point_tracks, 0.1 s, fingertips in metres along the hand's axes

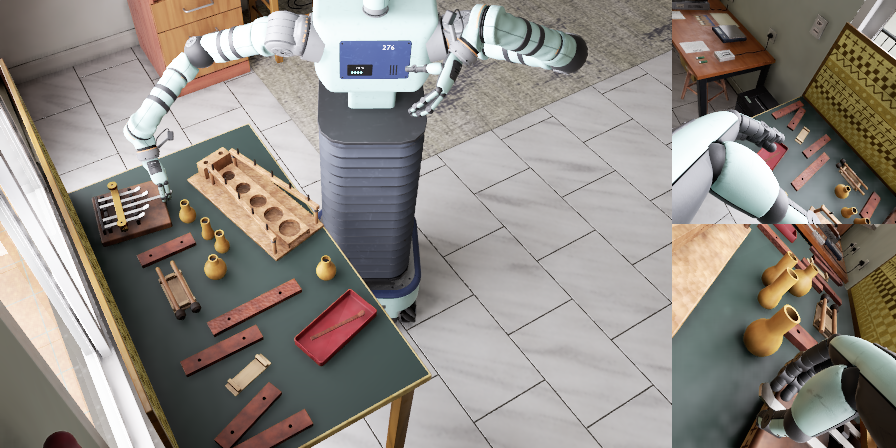R -498 -90 1982, 2 65 76, 38 70 -60, 20, tips 13 23 105, 17 55 106, 3 56 106. L 161 -286 1444, -85 19 49, -7 -96 25, 81, tips 13 10 103, 18 -89 104, 3 -89 105. Base. Camera 1535, -1 -62 -78
0: (155.6, 163.2, 1.891)
1: (163.3, 187.8, 1.994)
2: (166.3, 197.0, 1.970)
3 thumb: (0.013, 0.023, 0.105)
4 index: (0.017, 0.055, 0.106)
5 middle: (0.003, 0.056, 0.106)
10: (463.7, 72.1, 1.385)
11: (408.4, 67.4, 1.457)
12: (412.8, 110.6, 1.432)
13 thumb: (0.013, 0.010, 0.103)
14 index: (0.018, -0.089, 0.104)
15 middle: (0.003, -0.089, 0.105)
base: (0.000, 0.000, 0.000)

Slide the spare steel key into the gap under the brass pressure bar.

0: (155.5, 163.2, 1.891)
1: (163.3, 188.1, 1.994)
2: (166.2, 196.9, 1.971)
3 thumb: (0.013, 0.025, 0.105)
4 index: (0.017, 0.053, 0.106)
5 middle: (0.003, 0.054, 0.106)
10: (463.5, 72.3, 1.385)
11: (408.3, 67.6, 1.457)
12: (412.7, 110.7, 1.431)
